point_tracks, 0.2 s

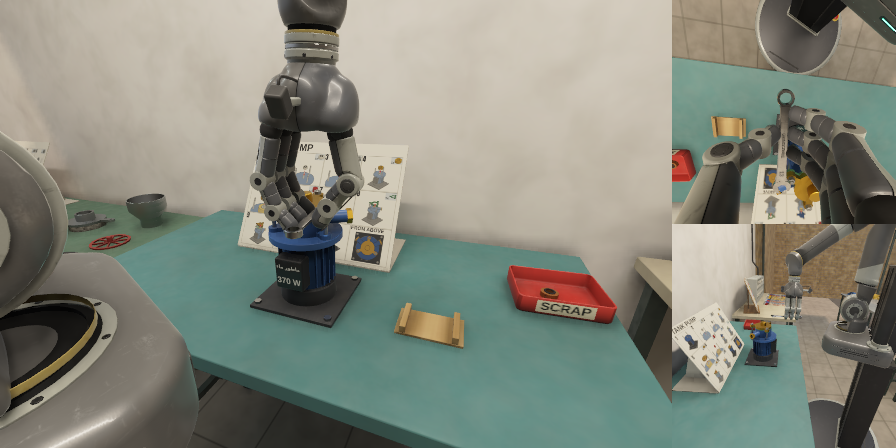R -35 -17 427, -4 92 39, -95 -16 27, 7, tips 0 -16 176, 30 14 178, 0 14 178, -30 14 178. Camera 371, -2 -93 -36
0: (310.0, 114.5, 0.381)
1: (318.2, 211.7, 0.424)
2: (299.2, 208.6, 0.431)
3: (0.000, -0.016, 0.176)
4: (0.030, 0.014, 0.178)
5: (0.000, 0.014, 0.178)
6: (-0.030, 0.014, 0.178)

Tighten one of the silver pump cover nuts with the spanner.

0: (309.7, 131.9, 0.381)
1: (315.5, 226.8, 0.425)
2: (301.0, 224.8, 0.429)
3: (0.000, 0.008, 0.164)
4: (0.030, 0.000, 0.172)
5: (0.000, 0.002, 0.173)
6: (-0.030, -0.001, 0.171)
